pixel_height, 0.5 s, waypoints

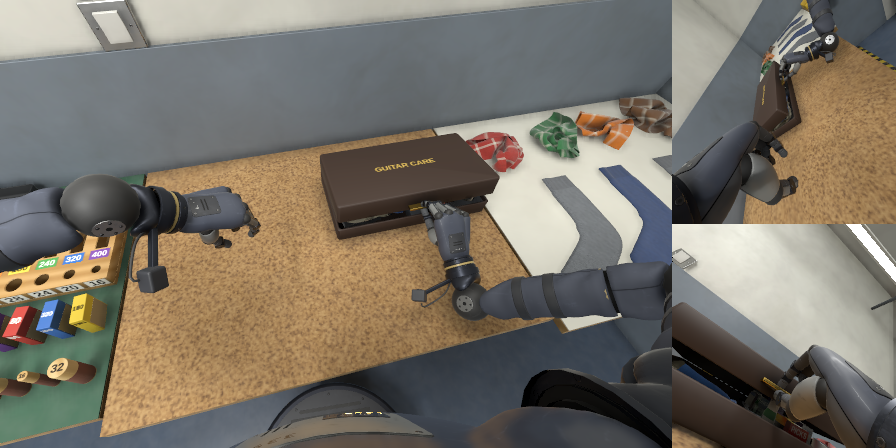R 204 534 419, -21 33 92, -7 -94 33, 0, tips 15 38 123, 17 54 123, 7 45 62, -10 42 56, -22 42 51. L -177 455 289, -3 98 20, -89 7 -45, 18, tips 15 -24 124, 15 -70 125, 6 -44 74, -10 -40 66, -22 -39 59. Base. Head -8 55. Camera 627, 0 82 57, 100 0 0

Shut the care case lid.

R423211081498500499500t502514495i502487495m500500501r500500500l500500500 L238236172500500500499t500500500i500501500m500500500r500500500l500500499 B500500501 E499500
